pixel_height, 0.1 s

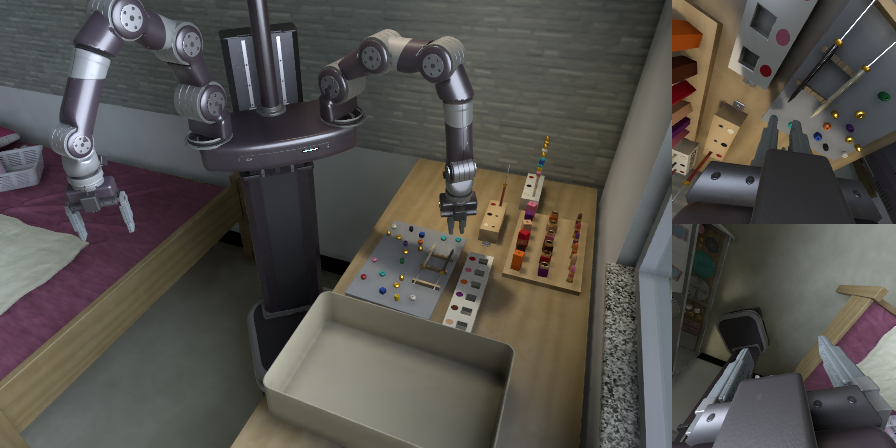R -555 651 900, 0 100 0, -97 0 -26, 94. L 306 852 1123, 9 98 18, -100 8 6, 19. Base. Camera 951, -3 59 81, 100 4 0

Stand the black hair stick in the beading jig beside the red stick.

R106228301500500500500 L452234091514514500500 B500500500
